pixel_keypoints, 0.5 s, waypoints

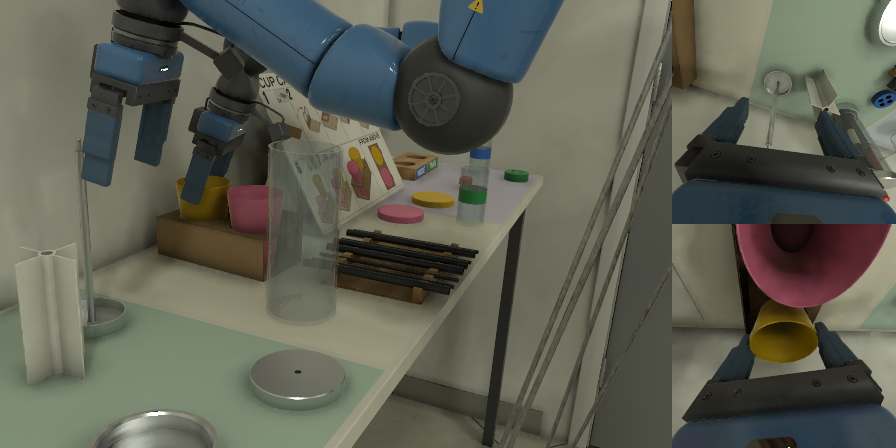R -205 -57 1010, -37 87 33, -17 29 -94, 83. L -226 -67 699, -27 90 33, -22 28 -94, 94. Base. Camera 362, 4 -95 -30

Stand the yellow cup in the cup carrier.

R391337500379431505353458495 B500500500
